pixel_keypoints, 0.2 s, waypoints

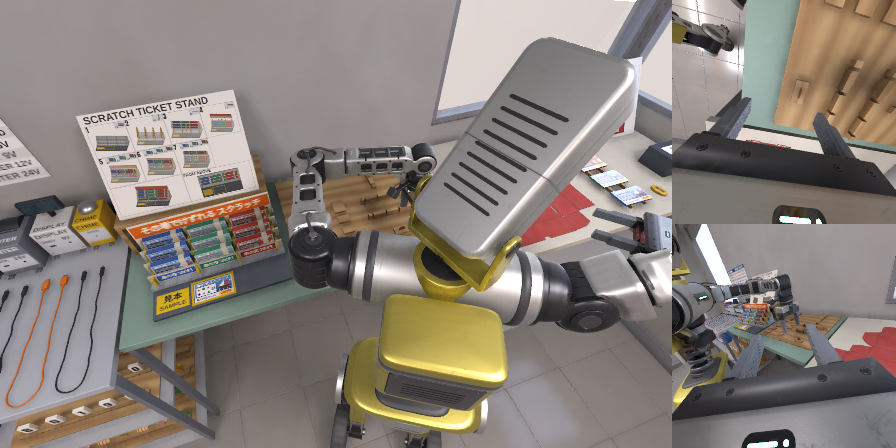R 577 0 717, -87 -34 34, 48 -67 57, 60. L 226 -29 987, 3 66 75, -30 -71 63, 87. Base. Camera 852, -3 -66 -75

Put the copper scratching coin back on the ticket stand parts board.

R828528502761518501762481501 L586433451570461460589501450 B499500500
